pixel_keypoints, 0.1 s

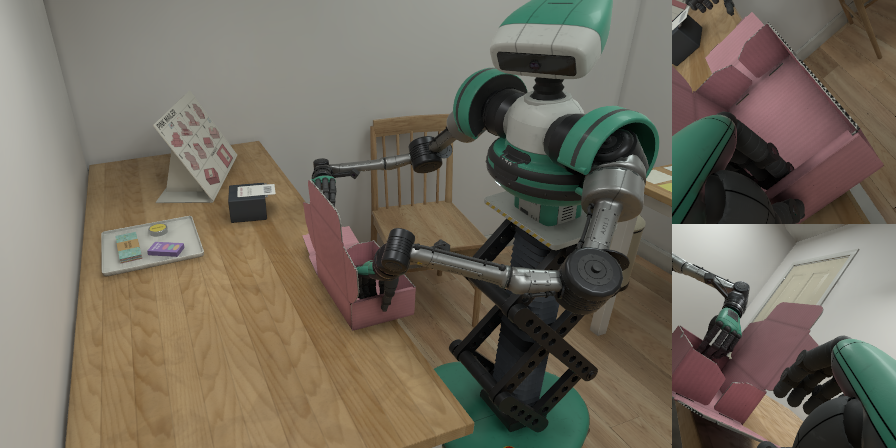R -16 -40 1501, 6 89 -44, 1 -45 -90, 38, tips 15 20 124, 21 73 125, 4 73 125, -13 74 122, -27 77 109. L 101 171 1165, 2 88 47, 30 45 -84, 3, tips 15 -35 124, 22 -54 126, 4 -54 125, -11 -54 120, -27 -52 109. Base. Camera 1605, -2 -88 -47

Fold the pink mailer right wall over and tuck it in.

R491428500493490499492478504t500504500i500497500m500497500r500494500l500497500 L546545500546619502544613498t501463481i497527486m501509496r499501500l501501500 B500500500
